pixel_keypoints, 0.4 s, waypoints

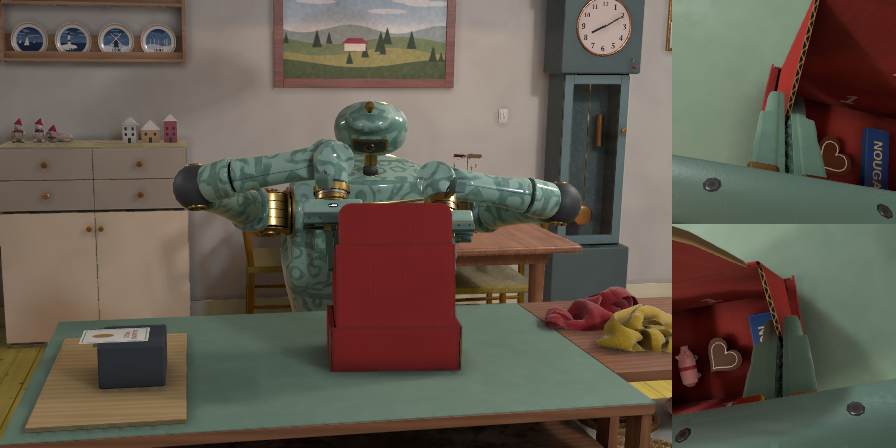R -3 74 1592, 3 95 -32, -100 1 -9, 2. L 212 83 1618, 3 81 -58, -100 0 -6, 2. Base. Camera 545, 1 -98 -18

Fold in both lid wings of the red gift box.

R498486528506568513491568514 L595509521599574511614575512 B500500500
